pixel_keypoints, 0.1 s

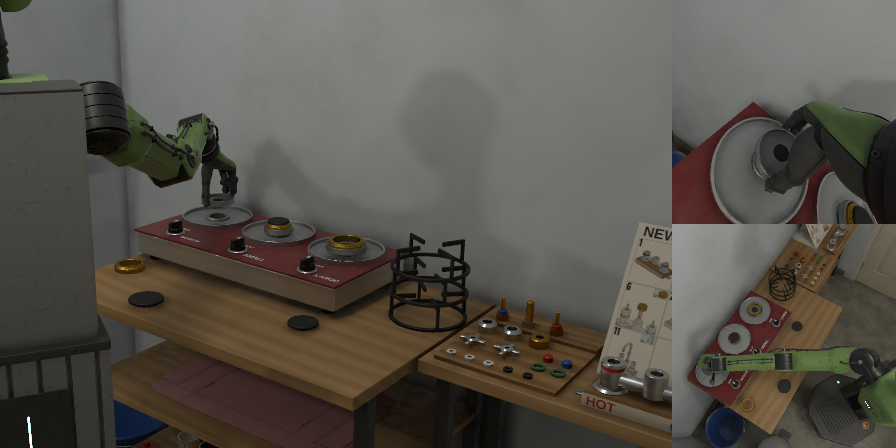R -303 -67 2267, -2 96 29, 49 -24 84, 76, tips 15 1 125, 24 93 126, 6 93 125, -10 42 56. Base. Camera 1559, 2 -95 -30

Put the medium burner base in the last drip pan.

R381394500371468503391456498t502530498i499486501m500486499r500499501 B500500500
